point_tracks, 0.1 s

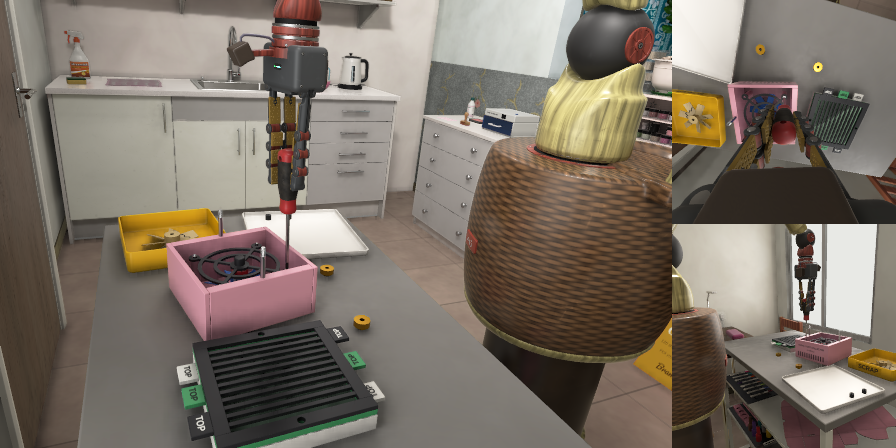R -68 -76 707, -7 93 37, 60 34 -73, 29. Camera 434, 7 -92 -37
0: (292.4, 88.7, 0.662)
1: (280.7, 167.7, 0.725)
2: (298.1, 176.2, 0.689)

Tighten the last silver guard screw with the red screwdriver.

0: (292.8, 87.1, 0.662)
1: (278.6, 167.8, 0.716)
2: (301.2, 173.0, 0.698)
